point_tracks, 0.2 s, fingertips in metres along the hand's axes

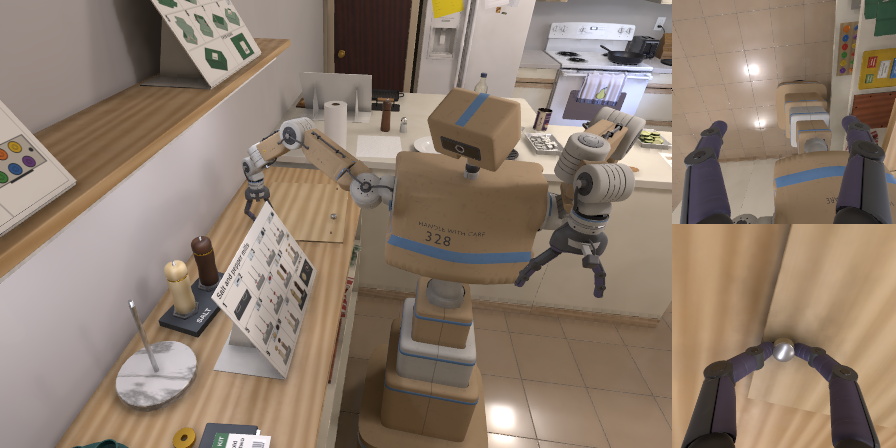R -297 -20 1592, 0 83 56, 98 -10 16, 19, tips 0 -19 146, 0 17 146. L 450 125 818, 0 83 56, -98 -12 17, 126, tips 0 75 146, 0 -74 147. Base. Camera 902, 1 -83 -56
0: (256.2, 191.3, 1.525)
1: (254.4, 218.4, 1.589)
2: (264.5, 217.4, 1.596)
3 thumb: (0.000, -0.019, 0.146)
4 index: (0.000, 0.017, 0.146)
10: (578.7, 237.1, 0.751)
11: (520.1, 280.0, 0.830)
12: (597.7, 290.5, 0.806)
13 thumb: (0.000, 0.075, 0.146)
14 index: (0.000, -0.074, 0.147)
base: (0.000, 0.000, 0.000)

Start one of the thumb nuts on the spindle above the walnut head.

0: (256.0, 187.2, 1.516)
1: (256.0, 214.5, 1.581)
2: (262.4, 213.9, 1.585)
3 thumb: (0.000, -0.008, 0.142)
4 index: (0.000, 0.003, 0.141)
10: (578.5, 237.1, 0.751)
11: (520.0, 280.0, 0.830)
12: (597.6, 290.5, 0.806)
